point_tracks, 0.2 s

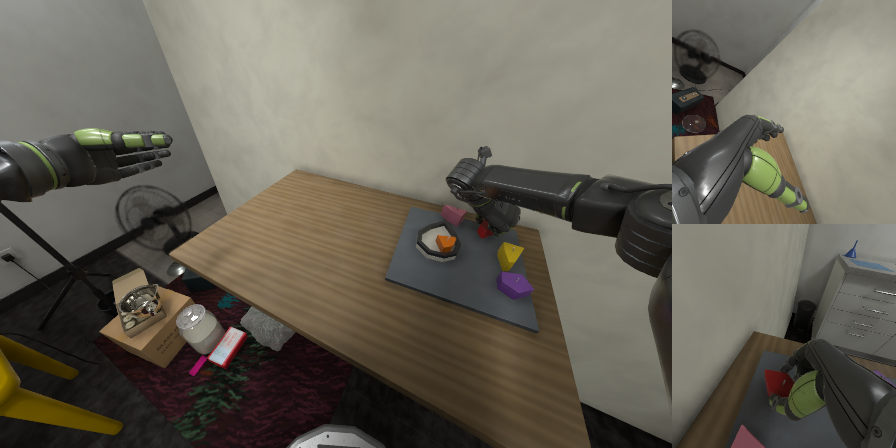R 437 -1 630, 26 42 87, 85 33 -42, 21, tips 15 21 124, 16 70 125, 6 44 71, -10 40 63, -21 39 57. L -300 -145 384, 78 -33 53, 62 29 -73, 96, tips 15 12 123, 21 -106 124, 4 -106 125, -13 -107 122, -28 -104 102. Base. Camera 456, -1 -77 -63
0: (507.8, 200.9, 0.526)
1: (482.2, 220.1, 0.638)
2: (498.6, 224.9, 0.622)
3: (0.015, 0.021, 0.124)
4: (0.016, 0.070, 0.125)
5: (0.006, 0.044, 0.071)
6: (-0.010, 0.040, 0.063)
7: (-0.021, 0.039, 0.057)
10: (59.3, 148.7, 0.319)
11: (162.1, 138.9, 0.341)
12: (158.3, 137.6, 0.426)
13: (0.015, 0.012, 0.123)
14: (0.021, -0.106, 0.124)
15: (0.004, -0.106, 0.125)
16: (-0.013, -0.107, 0.122)
17: (-0.028, -0.104, 0.102)
base: (0.000, 0.000, 0.000)

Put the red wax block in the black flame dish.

0: (513.3, 192.0, 0.509)
1: (489.2, 214.2, 0.619)
2: (499.8, 217.2, 0.608)
3: (0.016, 0.035, 0.121)
4: (0.017, 0.057, 0.122)
5: (0.006, 0.044, 0.068)
6: (-0.010, 0.040, 0.061)
7: (-0.020, 0.039, 0.055)
10: (59.0, 148.8, 0.319)
11: (161.8, 138.9, 0.341)
12: (158.2, 137.6, 0.426)
